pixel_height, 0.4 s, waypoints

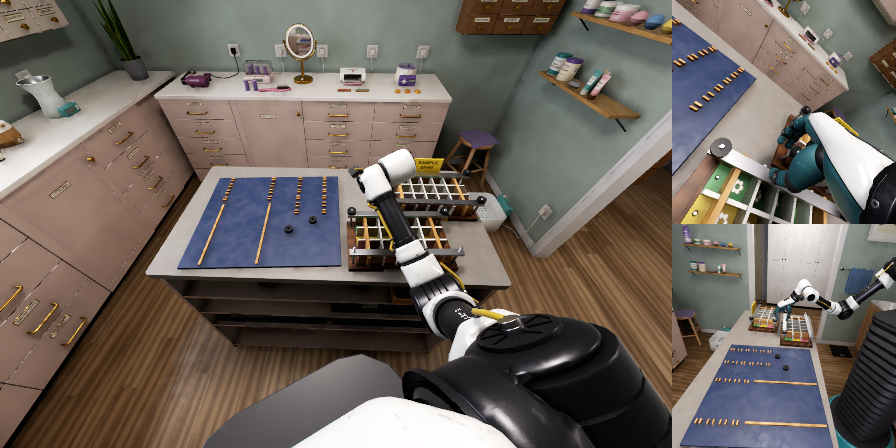R 136 534 593, 1 100 3, 3 -3 100, 38, tips 15 20 125, 24 73 125, 6 74 125, -10 40 66, -22 39 60. Base. Head -26 48. Camera 674, 0 75 67, 100 0 0

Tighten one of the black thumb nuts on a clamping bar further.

R368198139500440501501t500500500i500501500r500500500l500500500 B500500500
